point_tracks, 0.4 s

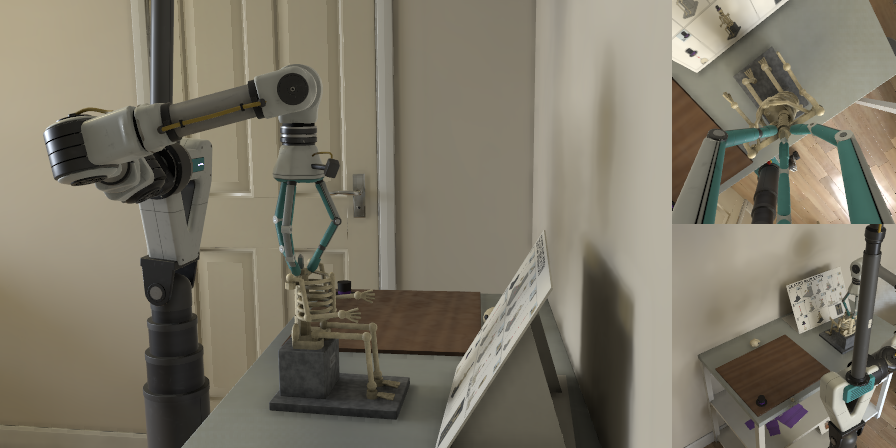R -60 70 1234, 0 98 18, -98 4 -21, 21, tips 0 -18 199, 16 8 199, -12 7 199. Camera 485, -3 -99 -16
0: (298.3, 193.8, 1.213)
1: (311.1, 264.6, 1.238)
2: (287.0, 265.8, 1.230)
3: (0.000, -0.018, 0.199)
4: (0.016, 0.008, 0.199)
5: (-0.012, 0.007, 0.199)

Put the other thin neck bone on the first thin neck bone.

0: (298.2, 193.9, 1.213)
1: (313.5, 264.5, 1.239)
2: (284.4, 266.0, 1.229)
3: (0.000, -0.021, 0.200)
4: (0.018, 0.010, 0.199)
5: (-0.018, 0.010, 0.199)
